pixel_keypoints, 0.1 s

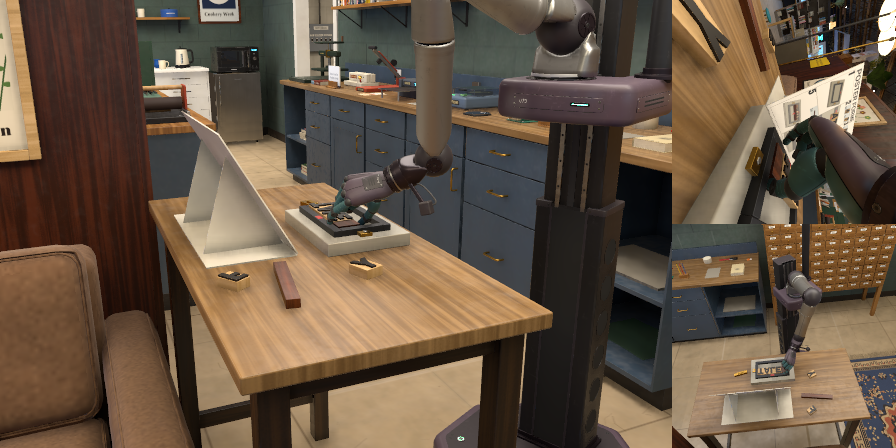R 22 -7 1398, -36 58 73, -91 -5 -40, 38, tips 15 10 125, 15 83 126, 6 43 74, -10 41 66, -22 39 60. Base. Camera 450, -1 -96 -29

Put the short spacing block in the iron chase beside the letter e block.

R529442500518495499497493501t500500500i500500500m500500500r500500500l500500500
